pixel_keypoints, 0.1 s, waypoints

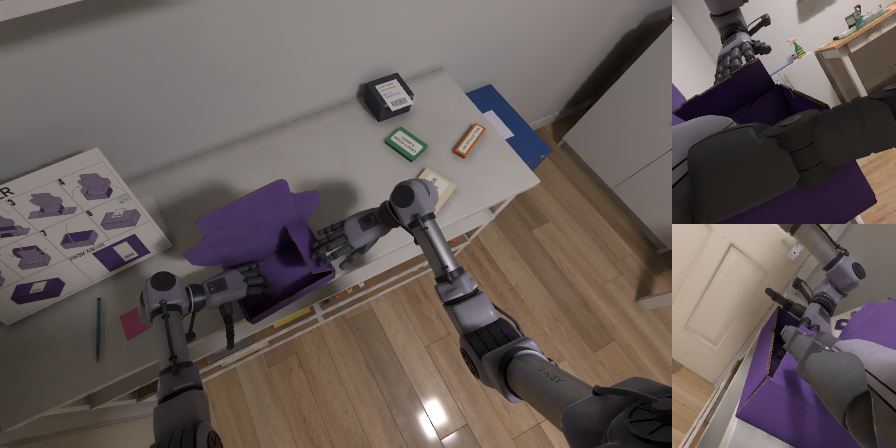R 43 71 818, -21 48 85, -91 22 -35, 29, tips 56 104 74, 30 143 97, 5 153 102, -20 143 101, -44 120 88. L -208 188 838, 37 33 87, -82 55 14, 72, tips 120 4 40, 24 -81 126, 5 -86 124, -14 -84 121, -42 -113 95. Base. Camera 1662, 0 -42 -91

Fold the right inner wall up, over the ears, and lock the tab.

R551495516540528511525533512t501500500i500500500m500496504r500503496l500502497 L389601505406625502432600505t500500500i500501500m500504501r500503501l500499499 B499500500
